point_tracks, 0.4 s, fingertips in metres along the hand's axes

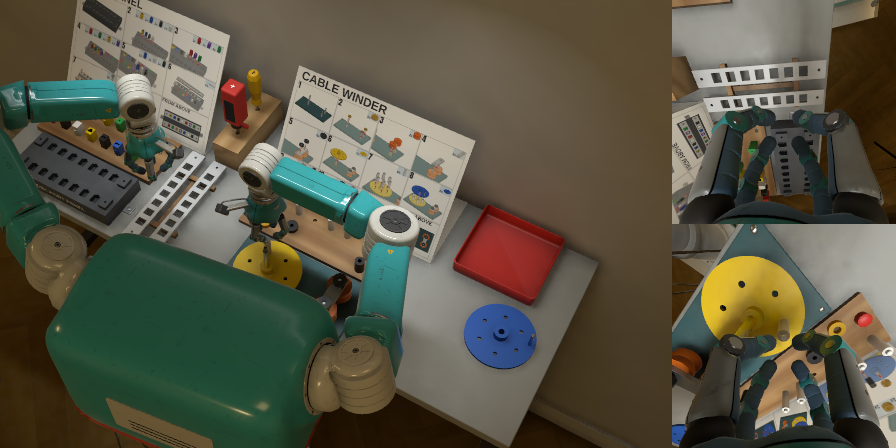R -144 14 1900, -1 58 82, 49 -71 51, 27, tips 0 -20 123, 20 0 123, 0 20 123, -20 0 123. L -385 -117 1893, -1 58 82, 18 80 -57, 28, tips 0 21 123, 21 0 123, 0 -21 123, -21 0 123. Base. Camera 1675, 1 -57 -82
0: (263.2, 195.1, 1.802)
1: (260.6, 237.5, 1.888)
2: (272.4, 221.7, 1.911)
3 thumb: (0.000, -0.020, 0.123)
4 index: (0.020, 0.000, 0.123)
5 middle: (0.000, 0.020, 0.123)
6 ring: (-0.020, 0.000, 0.123)
10: (142.3, 129.3, 1.796)
11: (152.3, 176.1, 1.880)
12: (150.7, 158.5, 1.907)
13 thumb: (0.000, 0.021, 0.123)
14 index: (0.021, 0.000, 0.123)
15 middle: (0.000, -0.021, 0.123)
16 ring: (-0.021, 0.000, 0.123)
base: (0.000, 0.000, 0.000)

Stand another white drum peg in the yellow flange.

0: (296.4, 180.1, 1.820)
1: (296.9, 224.1, 1.904)
2: (298.4, 206.2, 1.931)
3 thumb: (0.000, -0.019, 0.123)
5 middle: (0.000, 0.021, 0.123)
10: (142.4, 129.3, 1.795)
11: (152.4, 176.2, 1.880)
12: (150.8, 158.5, 1.907)
13 thumb: (0.000, 0.020, 0.123)
